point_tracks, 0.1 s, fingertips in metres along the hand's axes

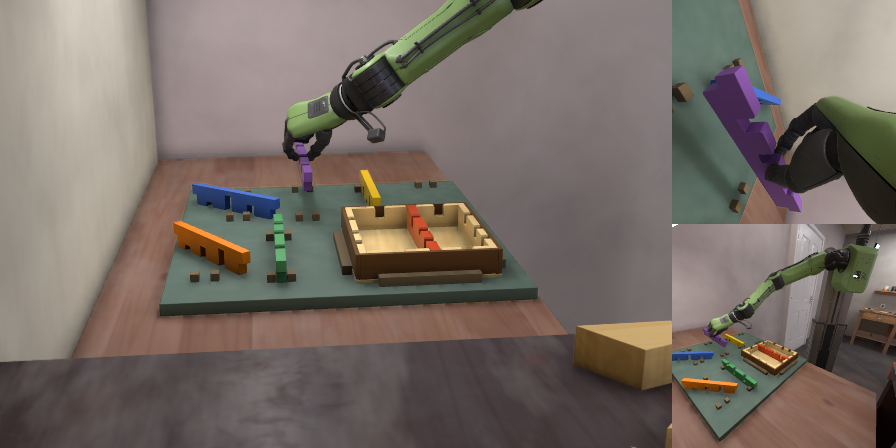R -54 -129 1623, -10 46 88, -99 -2 -10, 0, tips 23 40 125, 24 64 125, 6 43 74, -10 41 66. Base. Camera 483, -1 -95 -30
0: (309.7, 112.6, 1.517)
1: (310.2, 150.7, 1.624)
2: (299.1, 150.4, 1.622)
3 thumb: (0.023, 0.040, 0.125)
4 index: (0.024, 0.064, 0.125)
5 middle: (0.006, 0.043, 0.074)
6 ring: (-0.010, 0.041, 0.066)
base: (0.000, 0.000, 0.000)

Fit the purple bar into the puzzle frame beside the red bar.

0: (309.1, 110.5, 1.510)
1: (309.8, 148.9, 1.617)
2: (298.5, 148.5, 1.615)
3 thumb: (0.023, 0.052, 0.120)
4 index: (0.022, 0.054, 0.121)
5 middle: (0.006, 0.044, 0.073)
